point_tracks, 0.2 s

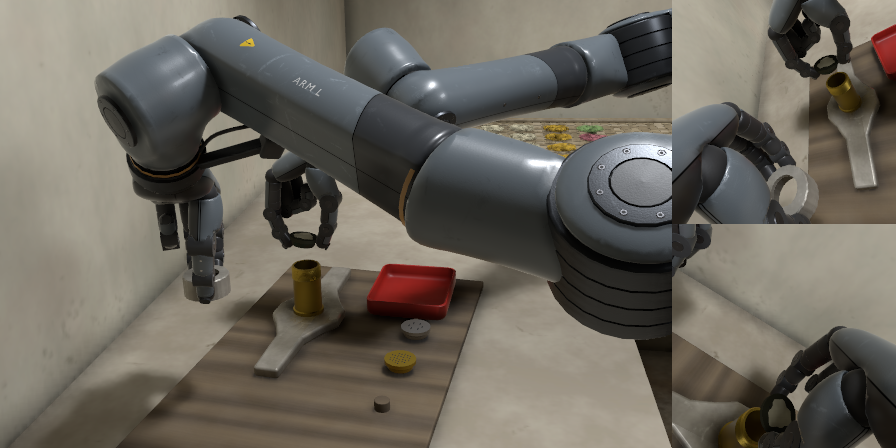R -38 13 873, 5 94 34, -92 -8 38, 16, tips 17 23 123, 25 66 125, 6 45 63, -14 43 56. L -128 50 718, 4 94 34, 15 33 -93, 38, tips 17 -18 123, 26 -73 125, 6 -73 125, -13 -42 56. Base. Camera 1230, -4 -94 -34
0: (295.9, 136.0, 0.833)
1: (316.6, 235.3, 0.866)
2: (289.6, 232.6, 0.880)
3: (0.017, 0.023, 0.123)
4: (0.025, 0.066, 0.125)
5: (0.006, 0.045, 0.063)
6: (-0.014, 0.043, 0.056)
10: (191.5, 155.8, 0.677)
11: (204.3, 285.9, 0.691)
12: (205.4, 262.6, 0.745)
13: (0.017, -0.018, 0.123)
14: (0.026, -0.073, 0.125)
15: (0.006, -0.073, 0.125)
16: (-0.013, -0.042, 0.056)
base: (0.000, 0.000, 0.000)

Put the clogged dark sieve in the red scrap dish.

0: (300.2, 135.6, 0.835)
1: (315.0, 234.1, 0.871)
2: (299.3, 232.6, 0.879)
3: (0.019, 0.027, 0.122)
4: (0.025, 0.062, 0.124)
5: (0.006, 0.044, 0.066)
6: (-0.014, 0.042, 0.058)
10: (191.9, 155.5, 0.677)
11: (204.9, 282.4, 0.698)
12: (205.6, 265.1, 0.738)
13: (0.018, -0.033, 0.121)
14: (0.025, -0.065, 0.124)
15: (0.006, -0.064, 0.122)
16: (-0.013, -0.042, 0.057)
